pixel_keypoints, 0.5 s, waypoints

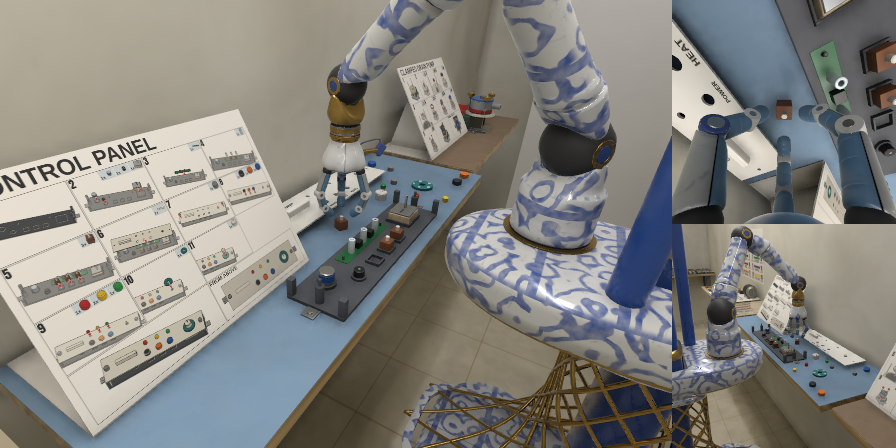R 12 -36 867, -3 88 47, 3 47 -88, 40, tips 0 -28 147, 24 14 147, -24 14 147. Base. Camera 433, 3 -88 -48

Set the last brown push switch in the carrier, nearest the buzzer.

R507414516504483512505500519t500501500i499499500m501499500 B500500500
